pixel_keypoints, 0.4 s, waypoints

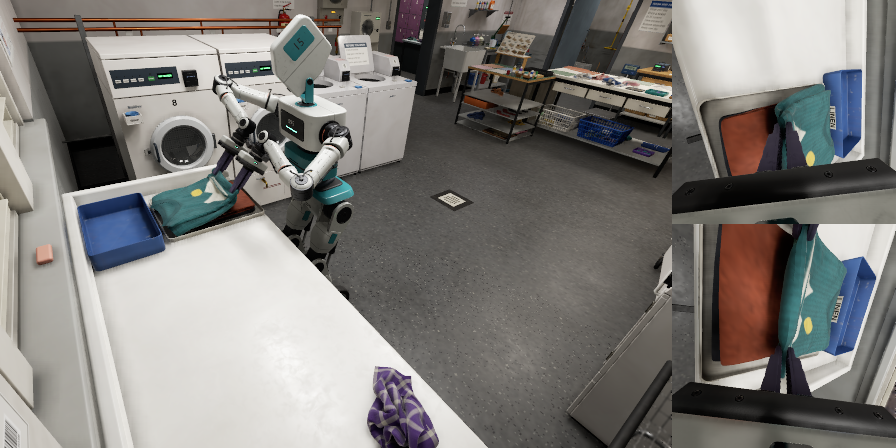R -547 -235 1621, -56 82 10, -57 -30 -77, 9. L -434 -141 1499, -56 82 10, -58 -30 -76, 8. Base. Camera 1731, 6 -82 -57

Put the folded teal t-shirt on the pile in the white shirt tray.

R401393514390427513387426520 L419417515403451520407453514 B500500500
